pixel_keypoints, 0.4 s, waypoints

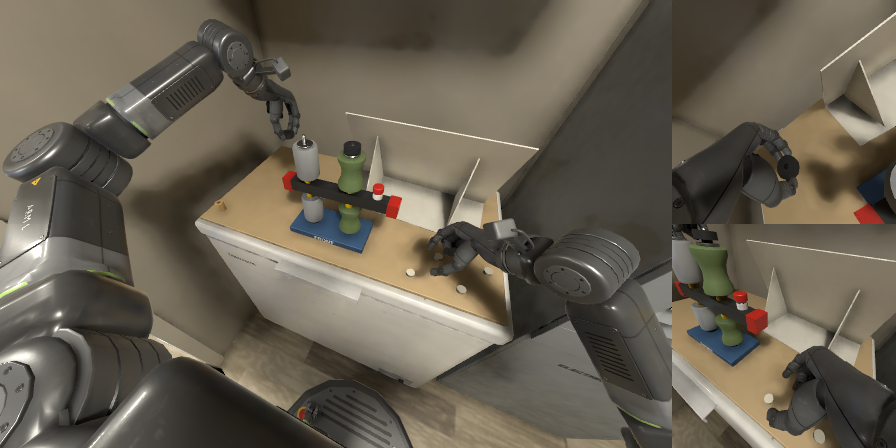R 206 71 470, -47 54 70, 15 -73 67, 32, tips 16 15 124, 15 79 125, 6 43 74, -10 40 66, -22 39 59. L -131 -246 601, 2 67 74, -44 67 -60, 29, tips 15 -25 124, 24 -69 125, 6 -68 125, -10 -43 56, -22 -42 50. Base. Head 23 44. Camera 1357, -2 -68 -74

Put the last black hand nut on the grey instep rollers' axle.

R650504500598562505595536496t501500500i500500500m500500500r500500500l500500500 L450235260455342302465333293t501484496i499508498m501507497r500501500l501501501
